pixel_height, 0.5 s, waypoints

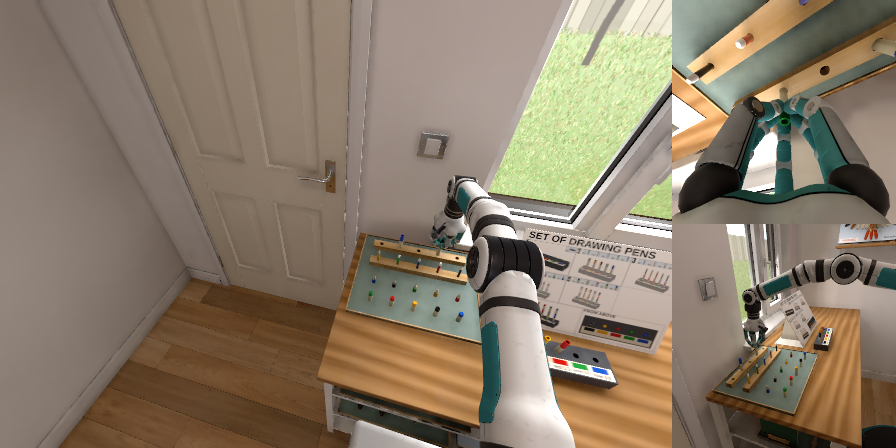R 380 750 708, 2 100 6, 14 -6 99, 8, tips 0 -12 147, 12 -4 146, 7 10 147, -7 9 147, -11 -4 147. Base. Camera 845, 0 68 73, 100 0 0

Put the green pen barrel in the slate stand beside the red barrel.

R454241164500500500492t500507496i492502495m494491494r505492495l507504496 B500500500
